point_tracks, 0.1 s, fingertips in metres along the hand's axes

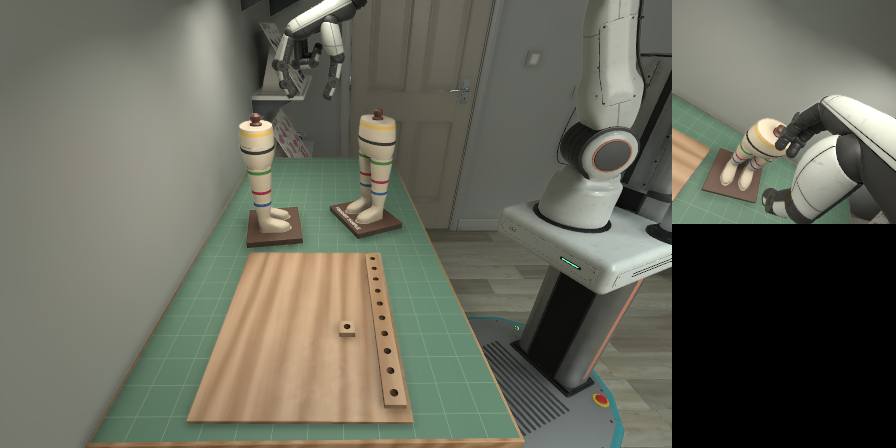R -60 -302 768, -7 86 50, -100 -8 1, 60, tips 21 26 177, 34 107 178, 9 107 178, -14 57 94, -30 56 84. Base. Camera 492, 1 -87 -50
0: (310.1, 27.2, 0.708)
1: (326.2, 90.0, 0.768)
2: (290.8, 87.2, 0.768)
3 thumb: (0.021, 0.026, 0.177)
4 index: (0.034, 0.107, 0.178)
5 middle: (0.009, 0.107, 0.178)
6 ring: (-0.014, 0.057, 0.094)
7 little: (-0.030, 0.056, 0.084)
base: (0.000, 0.000, 0.000)

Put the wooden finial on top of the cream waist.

0: (310.5, 27.1, 0.708)
1: (327.2, 89.7, 0.768)
2: (291.7, 87.3, 0.769)
7 little: (-0.030, 0.056, 0.085)
